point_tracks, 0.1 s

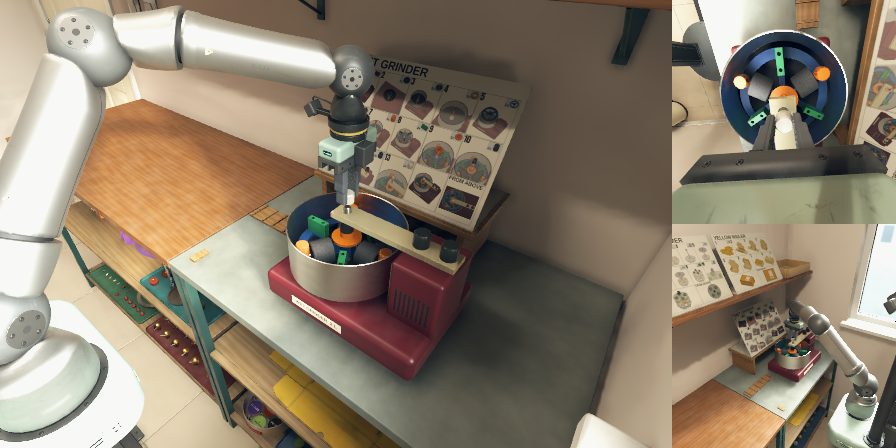R 22 -57 739, 0 80 61, 63 -47 62, 24. Base. Camera 1494, 0 -80 -60
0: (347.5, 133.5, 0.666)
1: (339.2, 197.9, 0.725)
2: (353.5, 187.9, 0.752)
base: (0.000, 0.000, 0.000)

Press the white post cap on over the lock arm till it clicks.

0: (347.4, 137.2, 0.671)
1: (343.1, 198.1, 0.737)
2: (349.6, 193.5, 0.749)
